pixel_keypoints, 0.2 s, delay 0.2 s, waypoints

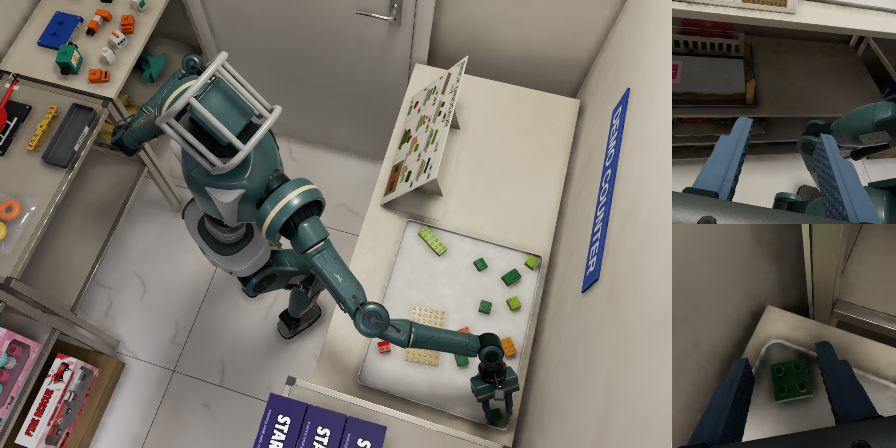R 423 490 1590, 22 89 41, -96 27 -7, 46. L -279 -358 1912, 76 61 20, -55 78 -30, 46. Base. Camera 1741, -5 -40 -92

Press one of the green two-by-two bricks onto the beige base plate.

R652727516669776512648786512 L380290500 B500500500
